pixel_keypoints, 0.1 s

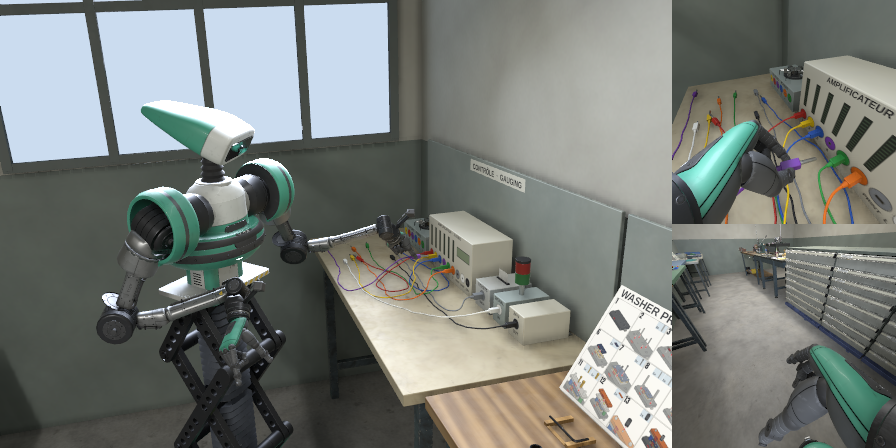R -206 365 1405, 54 84 -7, -55 28 -79, 72, tips 15 -12 123, 15 106 124, 6 43 74, -10 40 66, -22 39 60. L 287 114 2068, 62 73 29, 10 29 -95, 2, tips 15 -34 124, 16 -57 125, 7 -46 63, -10 -42 56, -22 -42 51. Base. Camera 850, -5 -95 -30

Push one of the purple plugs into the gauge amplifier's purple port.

R392655500428703498406728502t500500500i500500500m500500500r500500500l500500500 L564512512583547519582545513t503476490i505524489m500500500r500500501l500500500 B500500500
